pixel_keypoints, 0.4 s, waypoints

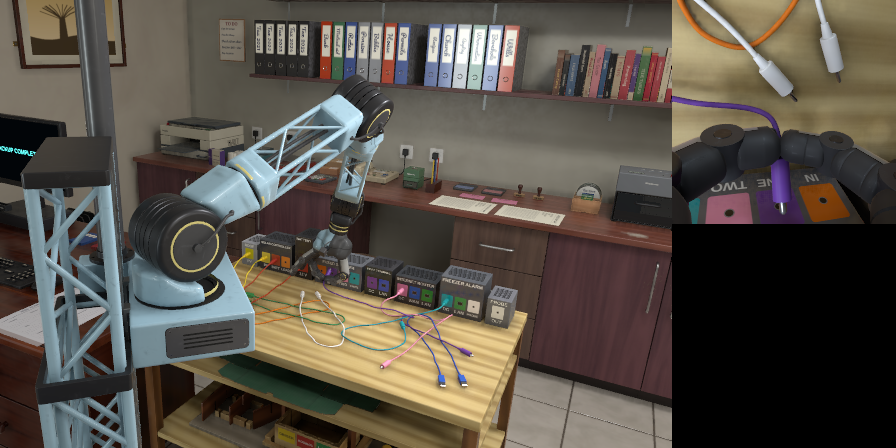R -40 177 1782, -26 88 39, -87 -39 30, 0, tips 0 -14 158, 30 96 176, 0 6 160, -30 95 176. Base. Camera 1565, 4 -95 -31

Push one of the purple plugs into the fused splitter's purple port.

R503536513489586505484582504t500504498i500499501m500493496r500501500
